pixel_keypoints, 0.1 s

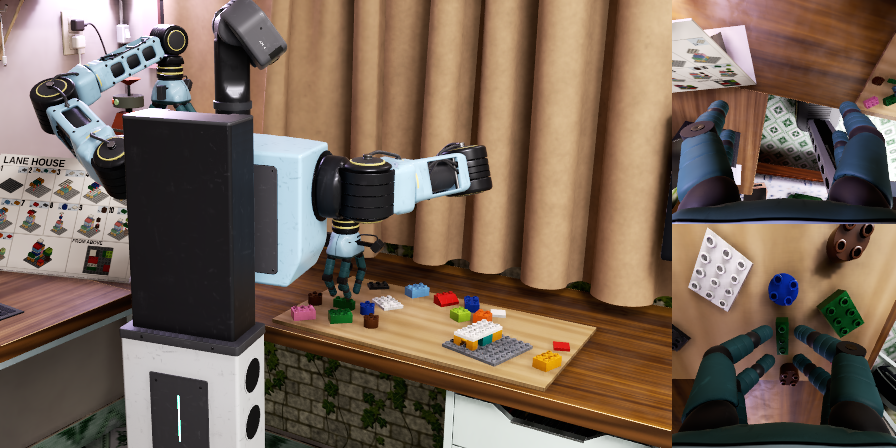R 19 144 1909, -1 96 27, -50 23 -84, 21, tips 19 -19 130, 19 18 130, -19 18 130, -19 -19 130. L -375 -198 1989, -1 96 27, 94 10 -32, 112, tips 19 66 131, 19 -66 131, -19 -66 131, -19 66 131. Base. Camera 1453, 1 -96 -27

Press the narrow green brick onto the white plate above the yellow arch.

R508518500510594495505598505t500507498i500490496m500490495r500510496 L335292500362373500312367500 B500500500
